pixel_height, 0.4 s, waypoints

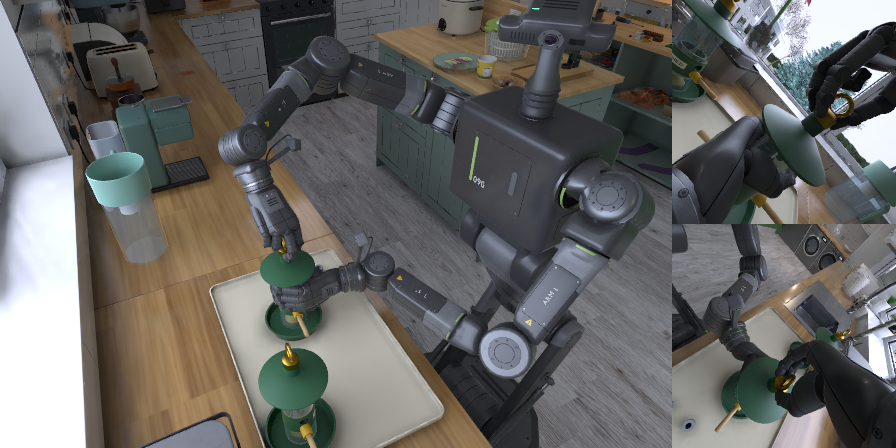R -124 629 722, -5 100 8, 60 9 -80, 17, tips 10 31 124, 25 62 124, 6 65 125, -10 43 56, -22 42 51. L -150 725 734, -91 6 42, 42 1 91, 21, tips 16 -27 122, 22 -67 124, 4 -59 124, -12 -66 120, -26 -79 108. Base. Camera 860, -2 62 78, 100 3 0

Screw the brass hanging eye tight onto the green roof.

R284246232499563500485t512525491i498492497m499486494r500499500l500500500 L277278130500499498485t500472491i499514497m500510495r499505499l501502500 B500500500
